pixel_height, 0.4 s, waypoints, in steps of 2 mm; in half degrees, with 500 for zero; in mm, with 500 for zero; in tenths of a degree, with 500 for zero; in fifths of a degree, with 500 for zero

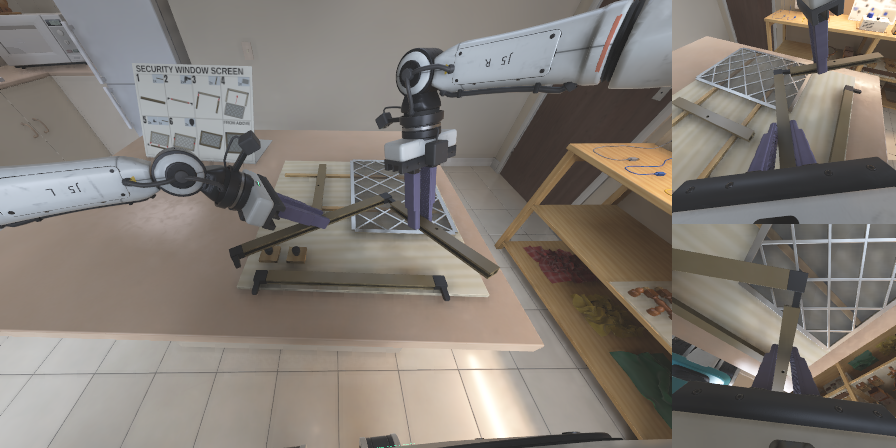R 175 324 337, 16 94 -29, 87 0 49, 23. L -36 336 353, 72 63 29, 47 -13 -87, 23. Base. Head -5 45. Camera 1316, 0 71 71, 100 0 0

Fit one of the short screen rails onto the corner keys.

R416216495500500500477 L318217490500500500477 B500500500 E501500
